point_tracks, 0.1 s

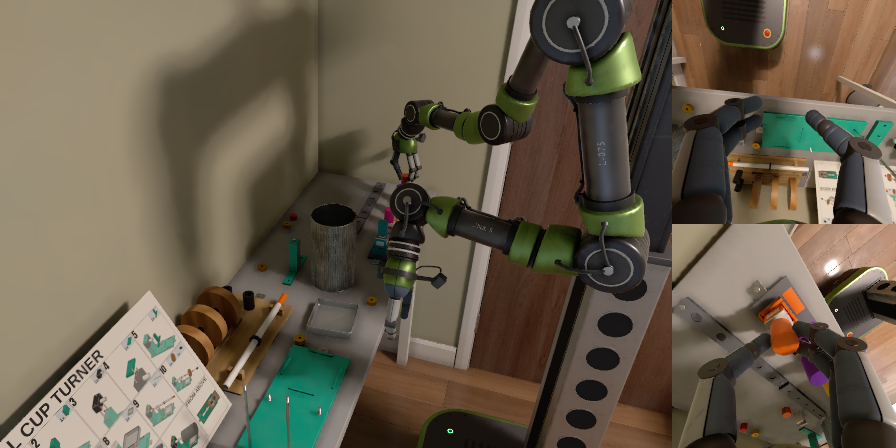R 224 -152 1852, 8 89 44, 63 30 -72, 21, tips 0 -21 145, 12 18 146, -12 16 147. L 117 191 1128, -2 85 53, -30 50 -81, 47, tips 0 33 145, 12 -31 147, -12 -31 147. Base. Camera 1751, 2 -85 -53
0: (403.4, 140.3, 1.799)
1: (400.1, 174.5, 1.866)
2: (409.2, 177.5, 1.837)
3: (0.000, -0.021, 0.145)
4: (0.012, 0.018, 0.146)
5: (-0.012, 0.016, 0.147)
10: (399.2, 271.3, 1.065)
11: (390.8, 331.6, 1.101)
12: (398.1, 309.7, 1.156)
13: (0.000, 0.033, 0.145)
14: (0.012, -0.031, 0.147)
15: (-0.012, -0.031, 0.147)
base: (0.000, 0.000, 0.000)

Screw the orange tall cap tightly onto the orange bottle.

0: (403.1, 140.4, 1.798)
1: (399.7, 174.6, 1.866)
2: (409.3, 177.3, 1.838)
3: (0.000, -0.022, 0.145)
4: (0.012, 0.019, 0.146)
5: (-0.012, 0.017, 0.147)
10: (399.1, 271.3, 1.065)
11: (390.7, 331.7, 1.101)
12: (398.1, 309.7, 1.156)
14: (0.012, -0.032, 0.146)
15: (-0.012, -0.032, 0.146)
